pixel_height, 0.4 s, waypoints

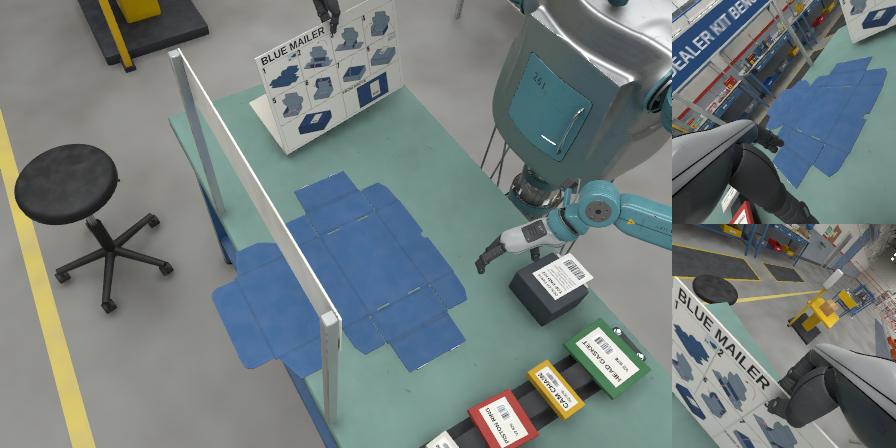R -13 828 1161, 12 98 -13, -67 18 72, 0, tips 16 34 124, 21 46 124, 5 45 123. L 356 944 551, 0 100 0, 99 0 16, 96, tips 15 12 123, 21 -106 124, 4 -106 125. Base. Camera 1135, 0 83 56, 100 0 0

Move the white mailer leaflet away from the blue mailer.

R326030297500510500500t503530486i498483491m501488492 L507259192500499500500 B500500500
